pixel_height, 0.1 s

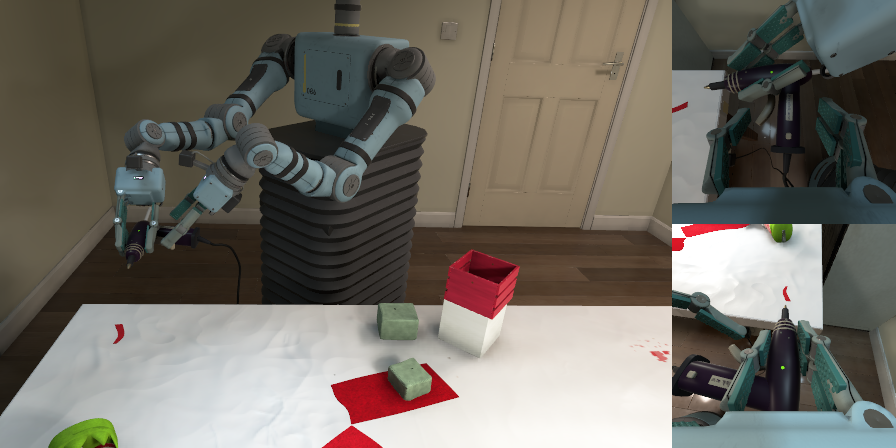R -344 405 767, 13 63 -77, -98 -4 -20, 33. L -284 397 815, -68 73 2, -3 -6 100, 83. Camera 485, 2 42 91, 100 -5 0

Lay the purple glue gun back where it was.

R135241080500500500485 L183223097500501492500
